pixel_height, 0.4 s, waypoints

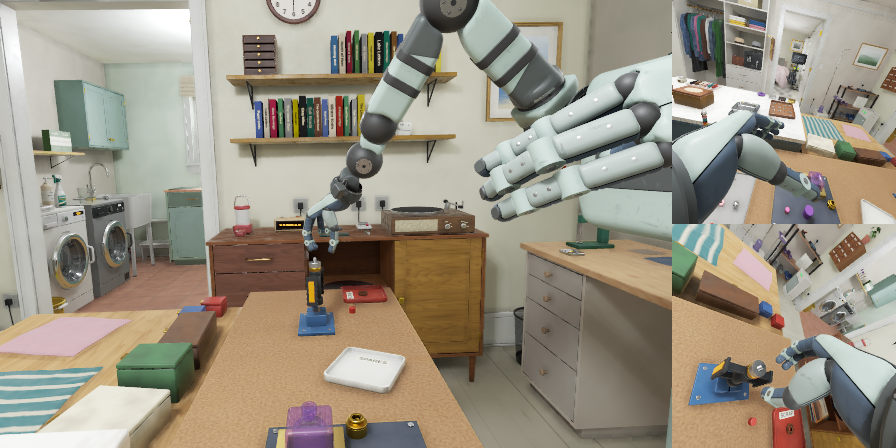R -33 170 843, -1 100 0, -81 -1 59, 36, tips 13 15 104, 20 63 106, 5 64 105, -8 34 55. L 132 8 254, -42 48 77, 89 4 46, 81, tips 13 10 103, 18 -89 104, 3 -89 105, -11 -90 102. Base. Camera 338, 0 14 99, 100 2 0

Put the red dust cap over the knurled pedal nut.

R348277084500444500500t501500500i500500500m500500500r500500500 L551171330500500500500 B500500500
